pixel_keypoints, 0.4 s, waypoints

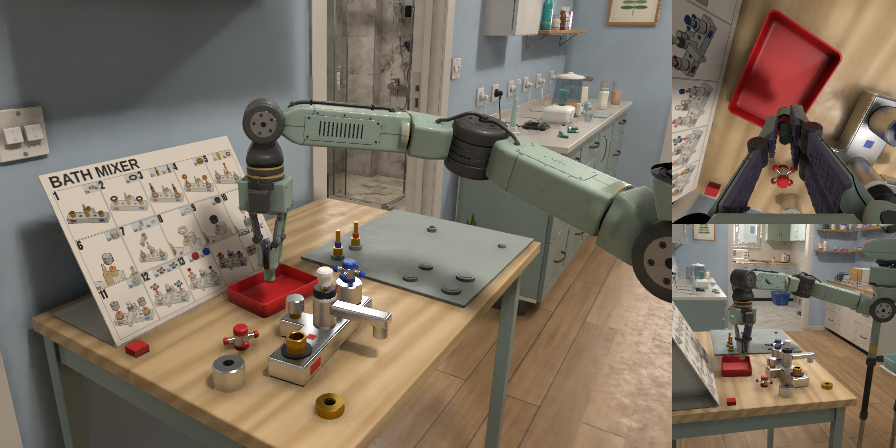R -122 59 1006, -1 94 34, 98 8 -19, 13. Base. Camera 495, 0 -94 -34

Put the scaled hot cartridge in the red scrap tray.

R430455501427548500438550502 B499500500
